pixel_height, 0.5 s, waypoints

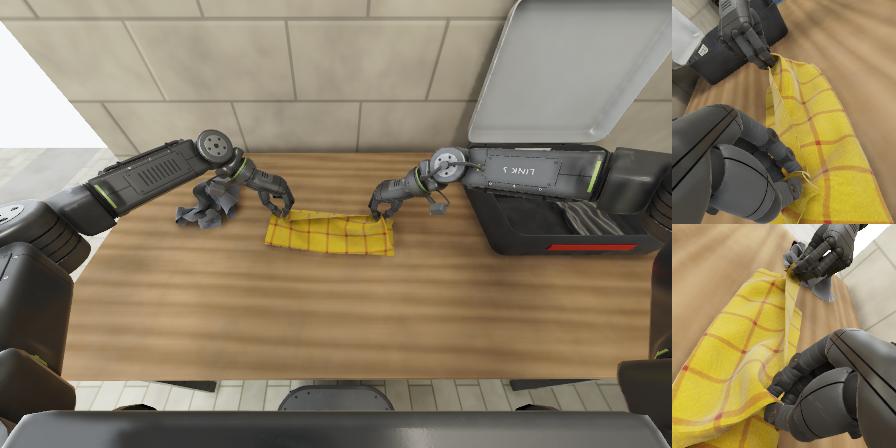R 113 469 391, -6 100 2, -96 -7 27, 0, tips 13 36 104, 20 49 106, 5 47 105, -9 36 47, -18 35 43. L -137 467 400, 10 98 -14, -99 9 -13, 0, tips 14 -37 102, 20 -48 104, 4 -46 103, -9 -36 47, -18 -35 43. Base. Head 0 52. Camera 549, 0 79 61, 100 0 0

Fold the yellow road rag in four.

R377214036501503500500t501518492i498489496m499490495r500500500l501499501 L284211039488507500500t501488495i499508497m500505497r500501499l500500500 B500500500
